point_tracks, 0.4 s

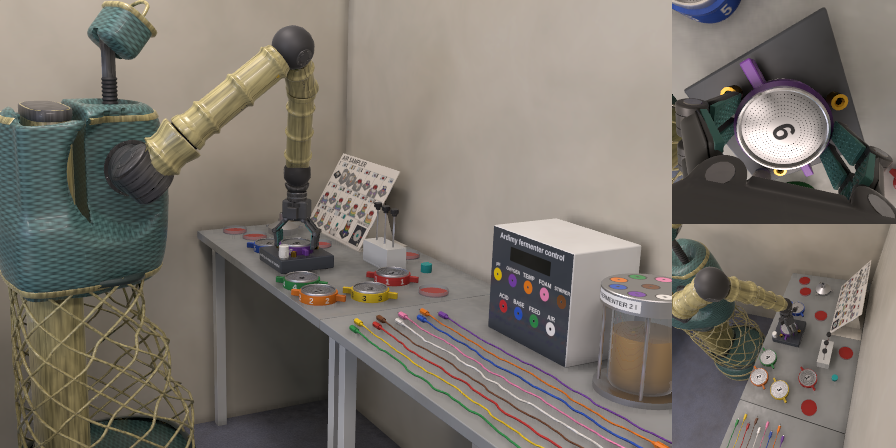R -124 66 2805, -2 97 23, 96 8 -28, 106. Base. Camera 780, 2 -97 -23
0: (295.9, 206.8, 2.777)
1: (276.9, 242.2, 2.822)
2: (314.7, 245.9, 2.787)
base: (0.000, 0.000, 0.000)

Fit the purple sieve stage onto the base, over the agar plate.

0: (296.0, 206.8, 2.777)
1: (276.0, 242.3, 2.823)
2: (315.7, 246.0, 2.786)
